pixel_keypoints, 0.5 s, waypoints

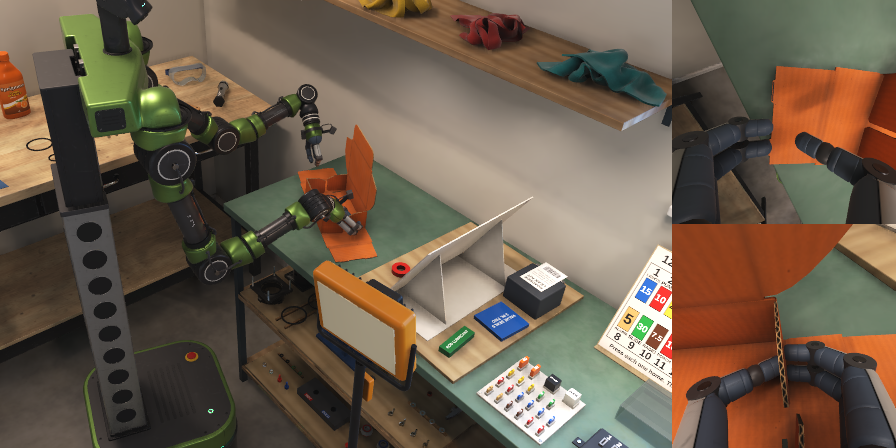R 68 7 2201, 67 46 58, 27 58 -77, 0, tips 0 -7 128, 12 7 130, -12 7 130. L -71 -212 2453, 7 88 47, 27 44 -86, 21, tips 0 20 129, 12 -19 131, -12 -19 130. Base. Camera 1315, 5 -81 -59

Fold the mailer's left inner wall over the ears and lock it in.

R493482504518504503520509503t500513490i500489493m500488493 L477366506482417506479410506t500500500i500500500m500500500 B500500500
